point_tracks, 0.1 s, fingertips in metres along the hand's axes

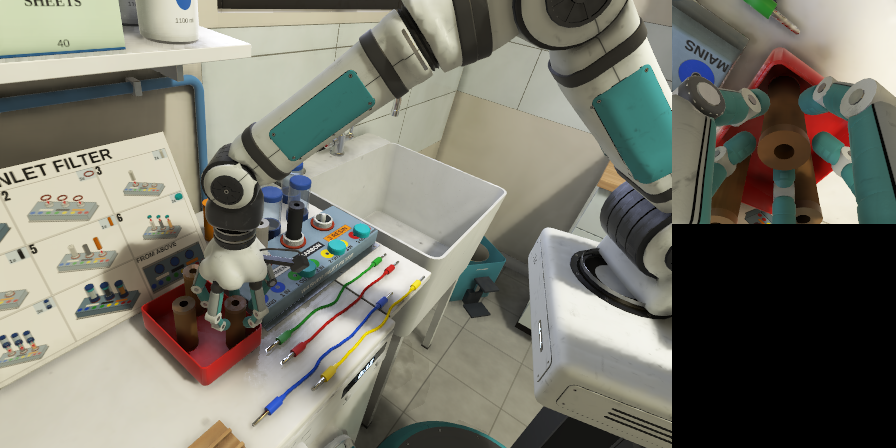R -168 141 653, -14 81 57, -83 22 -52, 45, tips 0 -30 146, 30 -10 147, 18 25 147, -18 25 147, -29 -10 146. Base. Camera 599, 14 -81 -57
0: (234.3, 252.4, 0.585)
1: (253.0, 301.5, 0.670)
2: (215.3, 314.3, 0.636)
3 thumb: (0.000, -0.030, 0.146)
4 index: (0.030, -0.010, 0.147)
5 middle: (0.018, 0.025, 0.147)
6 ring: (-0.018, 0.025, 0.147)
7 little: (-0.029, -0.010, 0.146)
base: (0.000, 0.000, 0.000)

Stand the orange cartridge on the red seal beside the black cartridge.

0: (233.9, 246.0, 0.579)
1: (253.8, 296.0, 0.665)
2: (213.5, 309.4, 0.629)
3 thumb: (0.000, -0.034, 0.146)
4 index: (0.033, -0.011, 0.147)
5 middle: (0.020, 0.027, 0.147)
6 ring: (-0.020, 0.027, 0.147)
7 little: (-0.032, -0.011, 0.146)
